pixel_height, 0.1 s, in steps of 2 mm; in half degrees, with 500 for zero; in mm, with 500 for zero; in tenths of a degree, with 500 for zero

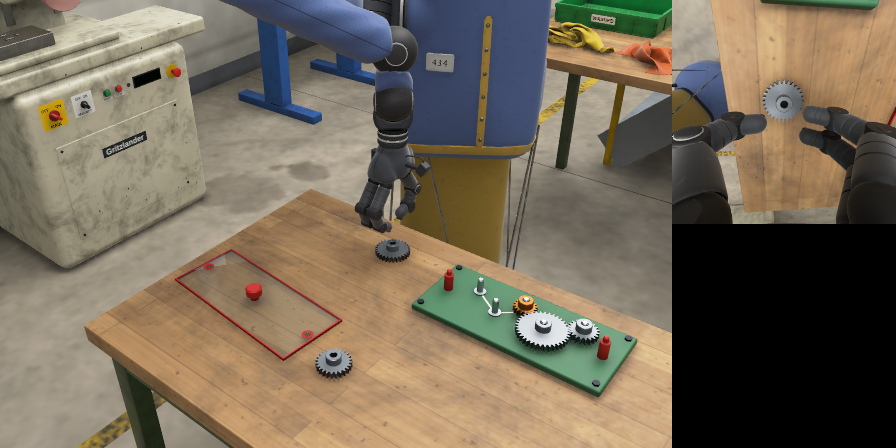R 84 801 1245, -2 100 -7, -68 -7 -73, 40, tips 0 -32 158, 15 31 160, -15 30 160. Base. Camera 1754, -2 54 84, 100 4 0

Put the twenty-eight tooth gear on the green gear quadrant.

R390224473500500501499t500501500i500499500m500500500 B500500500
